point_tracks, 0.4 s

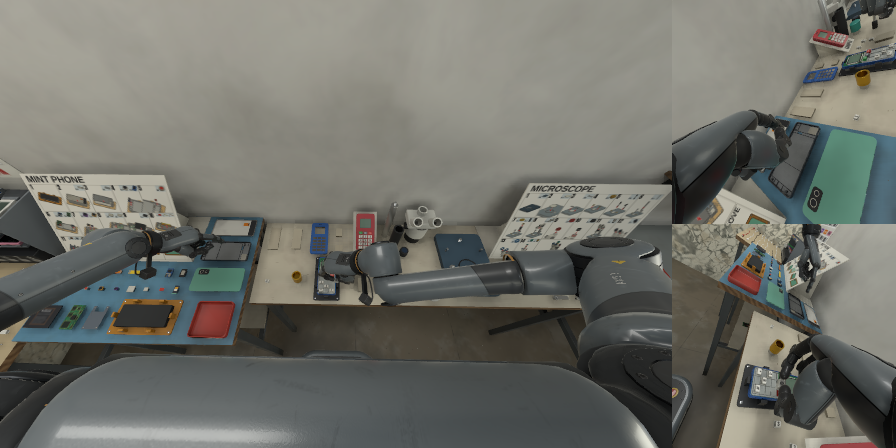R 1 164 670, 0 57 82, -91 -33 23, 0, tips 17 34 107, 25 57 109, 6 44 67, -13 41 60. L -410 90 684, 0 55 83, -58 68 -45, 0, tips 35 -77 95, 30 -110 121, 6 -40 65, -13 -37 59. Base. Camera 757, 0 -56 -83
0: (335.4, 260.5, 0.572)
1: (338.3, 279.1, 0.668)
2: (332.1, 276.5, 0.673)
3: (0.017, 0.034, 0.107)
4: (0.025, 0.057, 0.109)
5: (0.006, 0.044, 0.067)
6: (-0.013, 0.041, 0.060)
10: (177.8, 232.0, 0.584)
11: (198.0, 254.9, 0.679)
12: (203.5, 250.1, 0.689)
13: (0.035, -0.077, 0.095)
14: (0.030, -0.110, 0.121)
15: (0.006, -0.040, 0.065)
16: (-0.013, -0.037, 0.059)
base: (0.000, 0.000, 0.000)

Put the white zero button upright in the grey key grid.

0: (322.8, 270.4, 0.616)
1: (327.5, 286.0, 0.713)
2: (321.3, 284.9, 0.715)
3: (0.018, 0.036, 0.106)
4: (0.025, 0.054, 0.107)
10: (177.7, 232.0, 0.584)
11: (198.0, 255.0, 0.680)
12: (203.5, 250.1, 0.689)
14: (0.029, -0.110, 0.121)
